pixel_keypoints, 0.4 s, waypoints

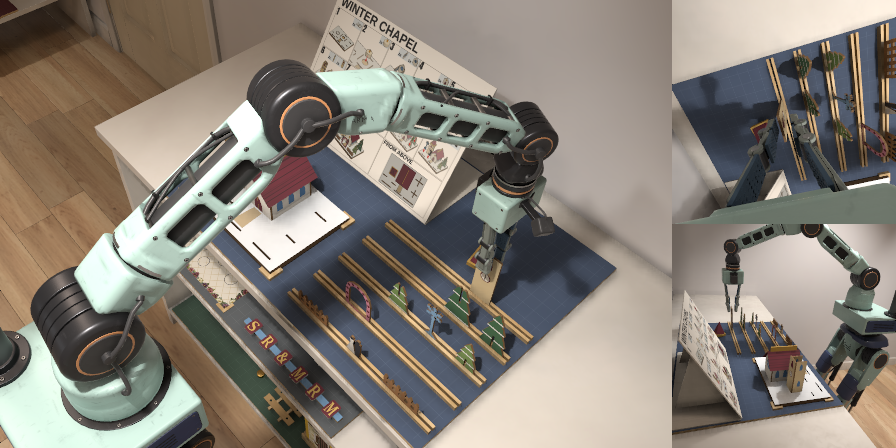R 262 55 1190, -1 64 76, -75 50 -43, 22. Base. Camera 1914, 0 -64 -77

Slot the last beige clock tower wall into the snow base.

R667479501657543497649552505 B500500500
